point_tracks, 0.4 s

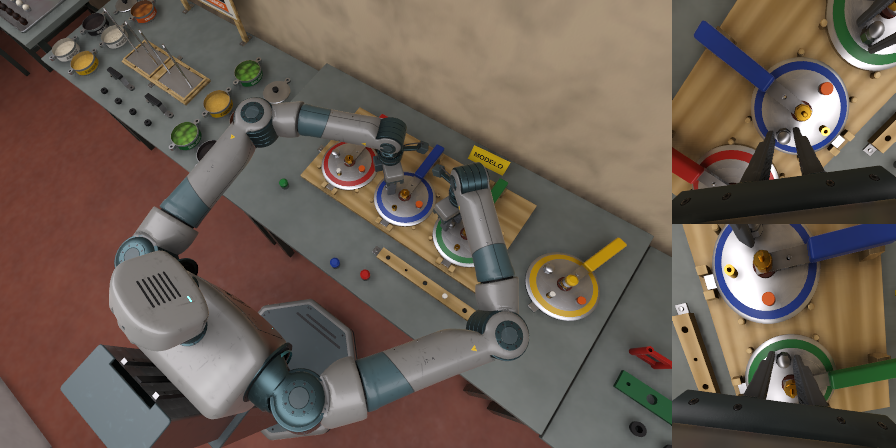R 333 -5 1105, 12 37 92, 85 -52 10, 34. L 166 -120 1174, 12 38 92, 16 91 -39, 34. Base. Camera 1961, -12 -37 -92
0: (457.3, 204.2, 0.995)
1: (442.3, 226.2, 1.103)
2: (457.5, 216.6, 1.108)
10: (389.1, 163.8, 1.063)
11: (390.7, 191.7, 1.163)
12: (387.0, 176.5, 1.184)
base: (0.000, 0.000, 0.000)

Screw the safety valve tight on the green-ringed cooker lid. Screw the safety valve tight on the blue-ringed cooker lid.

0: (457.4, 204.2, 0.994)
1: (447.1, 229.6, 1.097)
2: (452.8, 213.5, 1.113)
10: (388.6, 164.1, 1.063)
11: (395.2, 189.2, 1.164)
12: (382.2, 178.9, 1.183)
